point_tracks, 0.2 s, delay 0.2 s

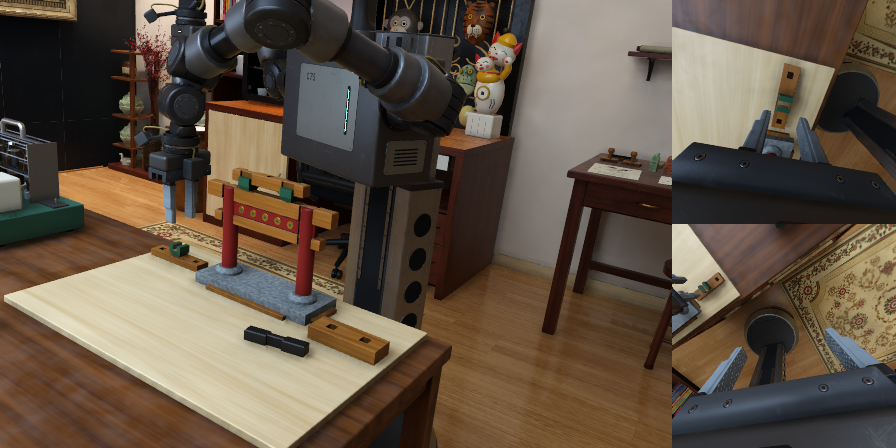R -331 -321 1309, -9 95 29, -60 -29 75, 110. L -298 -20 1112, -9 95 30, 56 -20 80, 37. Camera 1209, 9 -95 -30
0: (189.5, 25.0, 1.274)
1: (200.8, 84.0, 1.260)
2: (177.0, 78.0, 1.357)
10: (179.9, 150.9, 1.076)
11: (190.9, 210.0, 1.135)
12: (167.6, 215.6, 1.088)

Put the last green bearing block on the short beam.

0: (189.8, 24.9, 1.274)
1: (201.0, 83.9, 1.260)
2: (177.2, 77.9, 1.357)
10: (179.5, 166.0, 1.085)
11: (190.1, 223.8, 1.144)
12: (167.0, 229.9, 1.098)
